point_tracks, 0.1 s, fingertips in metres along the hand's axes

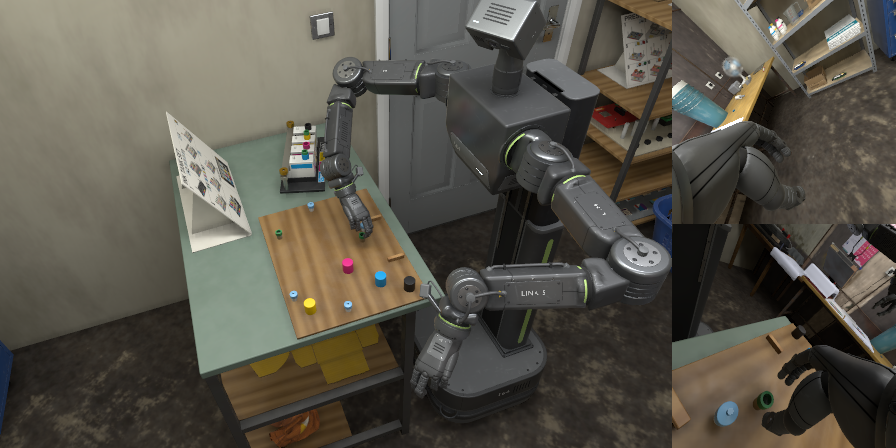R 75 12 1522, 7 73 68, 55 54 -64, 43, tips 13 12 105, 20 67 106, 5 67 105, -8 33 55, -18 32 50. L 175 296 974, 7 72 69, 60 -58 55, 39, tips 13 -13 105, 20 -65 106, 6 -65 105, -9 -34 56, -18 -33 50. Base. Camera 1127, -7 -72 -69
0: (358.5, 196.5, 1.440)
1: (354.3, 221.4, 1.542)
2: (366.4, 233.0, 1.502)
3 thumb: (0.013, 0.012, 0.105)
4 index: (0.020, 0.067, 0.106)
5 middle: (0.005, 0.067, 0.105)
6 ring: (-0.008, 0.033, 0.055)
7 little: (-0.018, 0.032, 0.050)
10: (430.1, 342.3, 0.892)
11: (434.4, 366.2, 0.990)
12: (418.7, 389.3, 0.958)
13 thumb: (0.013, -0.013, 0.105)
14 index: (0.020, -0.065, 0.106)
15 middle: (0.006, -0.065, 0.105)
16 ring: (-0.009, -0.034, 0.056)
17 little: (-0.018, -0.033, 0.050)
base: (0.000, 0.000, 0.000)

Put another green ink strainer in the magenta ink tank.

0: (358.7, 197.5, 1.444)
1: (354.5, 222.4, 1.545)
2: (366.4, 233.7, 1.506)
3 thumb: (0.013, 0.013, 0.105)
4 index: (0.020, 0.065, 0.106)
5 middle: (0.005, 0.066, 0.105)
6 ring: (-0.009, 0.033, 0.055)
7 little: (-0.018, 0.032, 0.049)
10: (430.1, 342.3, 0.892)
11: (434.4, 366.2, 0.990)
12: (418.7, 389.4, 0.958)
15 middle: (0.006, -0.066, 0.105)
16 ring: (-0.009, -0.033, 0.056)
17 little: (-0.018, -0.033, 0.049)
